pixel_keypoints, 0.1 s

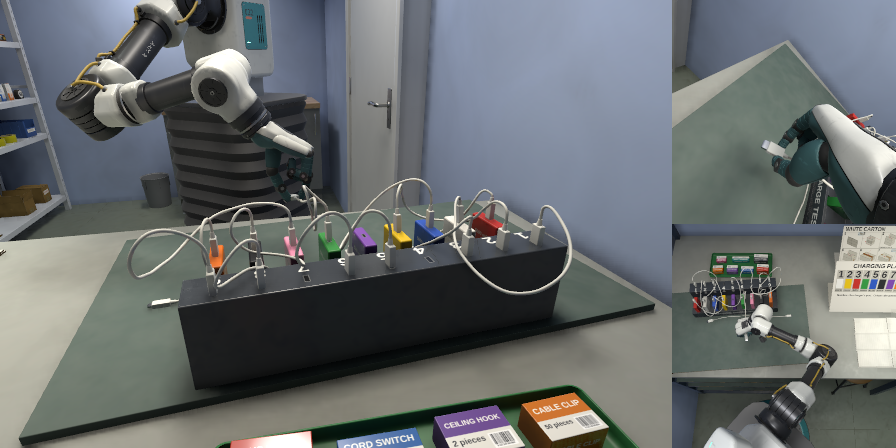R -78 -54 721, 5 94 34, 93 -16 32, 3, tips 16 36 123, 16 62 124, 7 45 62, -10 43 56, -22 42 51. Base. Camera 347, -2 -92 -39

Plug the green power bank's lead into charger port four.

R451353508452453510461450507t502510497i501490497m500500500r500500500l500500500
